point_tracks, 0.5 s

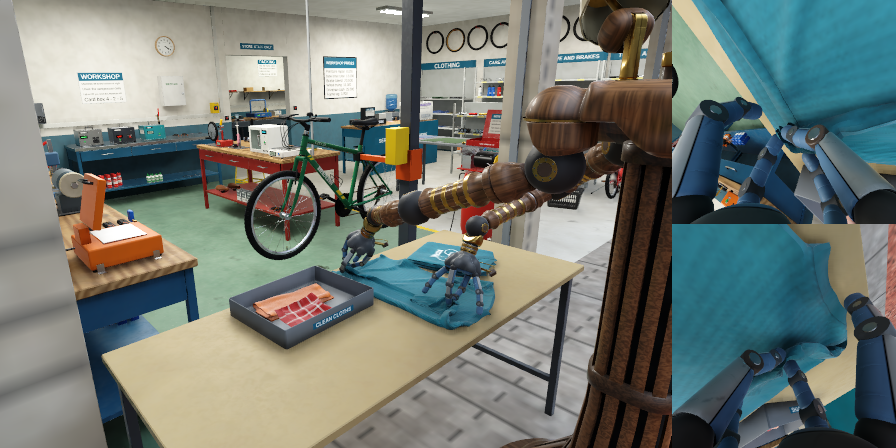R 416 273 1629, -35 93 -6, -66 -30 -69, 0, tips 0 -10 181, 115 0 177, 0 9 181, -115 0 177. L 58 175 1958, -38 74 55, 77 59 -26, 0, tips 0 8 179, 55 0 179, 1 -12 179, -54 0 179. Base. Camera 789, -3 -96 -29
0: (461.3, 267.4, 1.637)
1: (451.5, 299.1, 1.636)
2: (448.8, 298.1, 1.622)
3: (0.000, -0.010, 0.181)
4: (0.115, 0.000, 0.177)
5: (0.000, 0.009, 0.181)
6: (-0.115, 0.000, 0.177)
10: (359.7, 243.5, 1.892)
11: (350.2, 264.6, 1.956)
12: (346.7, 261.8, 1.961)
13: (0.000, 0.008, 0.179)
14: (0.055, 0.000, 0.179)
15: (0.001, -0.012, 0.179)
16: (-0.054, 0.000, 0.179)
base: (0.000, 0.000, 0.000)

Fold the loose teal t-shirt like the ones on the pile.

3: (0.000, 0.025, 0.155)
4: (0.115, 0.000, 0.178)
5: (0.000, -0.036, 0.142)
10: (359.7, 243.5, 1.892)
11: (352.8, 266.6, 1.952)
12: (344.2, 259.9, 1.965)
13: (0.000, 0.025, 0.178)
14: (0.055, 0.000, 0.180)
15: (0.000, -0.024, 0.179)
16: (-0.055, 0.000, 0.180)
